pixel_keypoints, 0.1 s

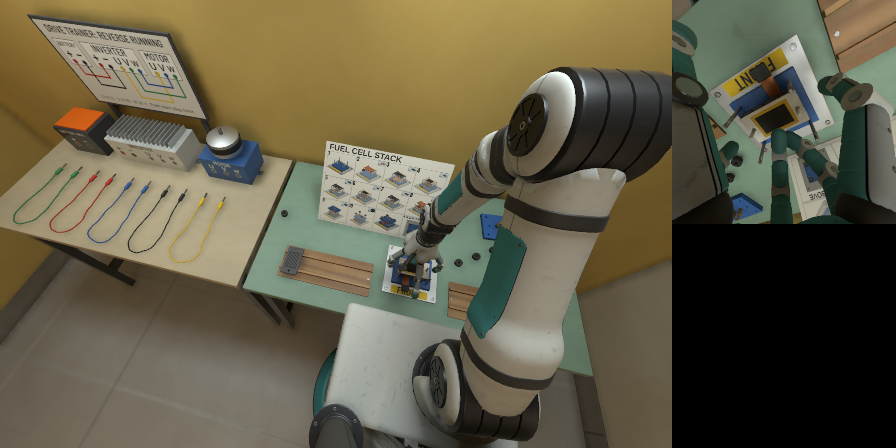R 246 116 875, 0 51 86, 13 -85 51, 73, tips 0 -119 127, 68 -22 147, 3 4 139, -1 -9 134, -68 -22 147. Base. Camera 909, 0 -51 -86

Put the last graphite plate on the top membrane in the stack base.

R575524481566569485564532481t500500501i500500500m493492492r503505502l499501501 B500500500
